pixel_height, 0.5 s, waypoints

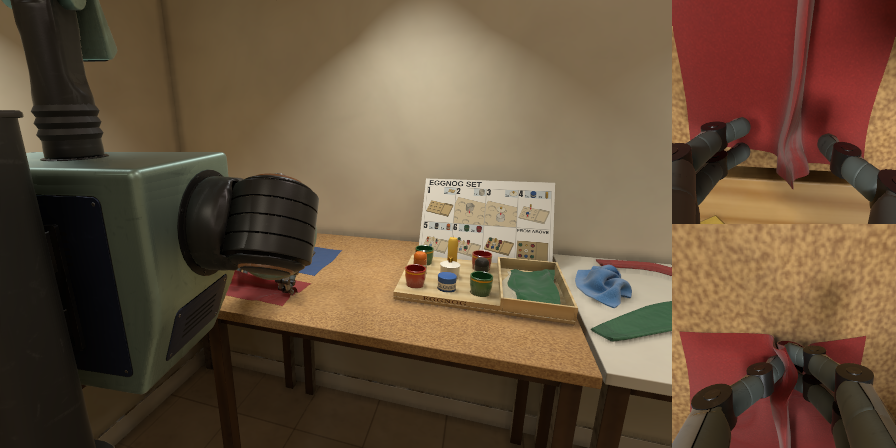R -149 490 1042, -4 100 0, -37 -1 -93, 0, tips 0 -6 147, 12 6 148, -12 6 148. L -324 480 1121, 1 100 2, -35 2 -94, 56, tips 0 37 145, 12 -36 147, -12 -36 146. Base. Camera 510, -1 28 96, 100 2 0

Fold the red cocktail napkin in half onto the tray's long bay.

R288287019t500513494i500489496m500490495 L235276023500500500501t500500500i500500500m500500500 B500500500
